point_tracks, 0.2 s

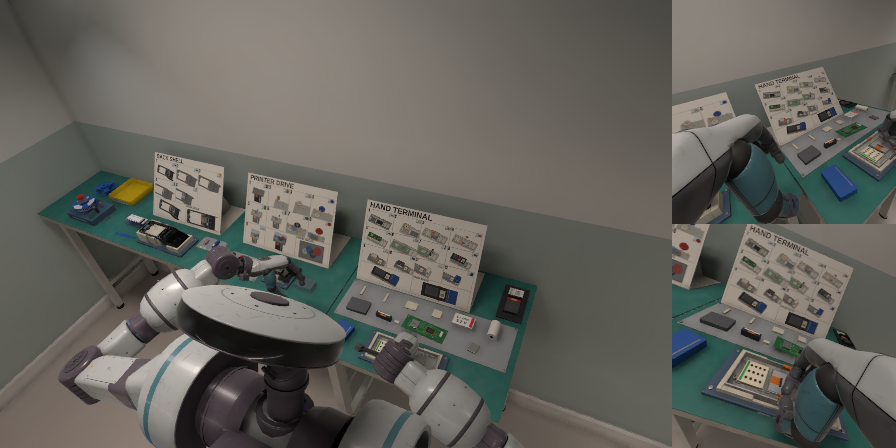R 189 417 1377, -2 68 73, 58 -59 56, 0, tips 25 45 133, 27 68 136, 9 55 81. L -139 210 1468, 48 76 43, -65 64 -41, 33, tips 21 -21 153, 22 -95 155, 9 -54 92. Base. Camera 1259, -13 -75 -64
0: (402.6, 341.9, 1.289)
1: (395.9, 363.8, 1.371)
2: (399.3, 358.8, 1.383)
3: (0.025, 0.045, 0.133)
4: (0.027, 0.068, 0.136)
5: (0.009, 0.055, 0.081)
10: (271.6, 261.1, 1.416)
11: (286.1, 294.1, 1.457)
12: (297.5, 282.5, 1.478)
13: (0.021, -0.021, 0.153)
14: (0.022, -0.095, 0.155)
15: (0.009, -0.054, 0.092)
base: (0.000, 0.000, 0.000)

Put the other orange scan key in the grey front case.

0: (403.2, 341.7, 1.290)
1: (396.0, 364.1, 1.372)
2: (399.0, 358.9, 1.383)
3: (0.026, 0.049, 0.131)
4: (0.028, 0.064, 0.134)
10: (271.6, 261.1, 1.416)
11: (286.0, 294.1, 1.457)
12: (297.5, 282.4, 1.479)
14: (0.021, -0.095, 0.155)
15: (0.009, -0.054, 0.093)
